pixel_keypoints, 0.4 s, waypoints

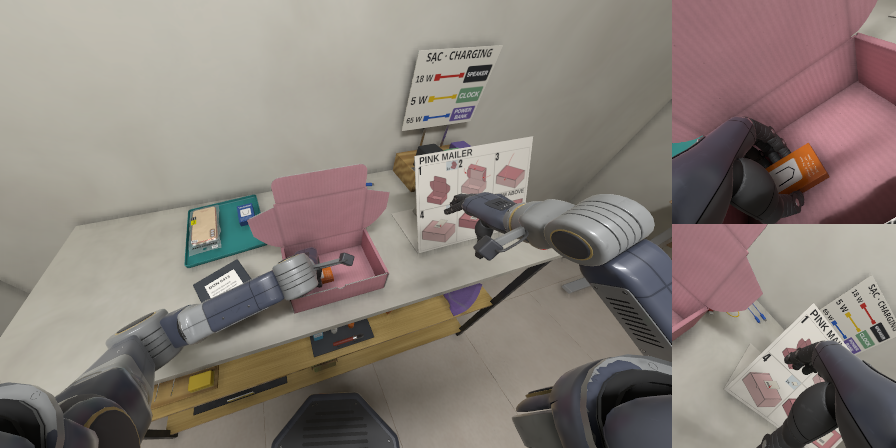R 290 15 506, 13 47 87, -29 -83 48, 96, tips 15 -12 123, 21 106 124, 4 106 125, -13 107 122, -28 104 102. L -53 145 642, 16 65 74, 23 71 -67, 40, tips 15 -18 124, 21 -74 125, 4 -73 125, -13 -72 122, -28 -90 109. Base. Camera 590, 0 -69 -73

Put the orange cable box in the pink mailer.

R651464500 L468520435481577437477545451t500505500i500495500m500495500r500495500l500496498 B500500500
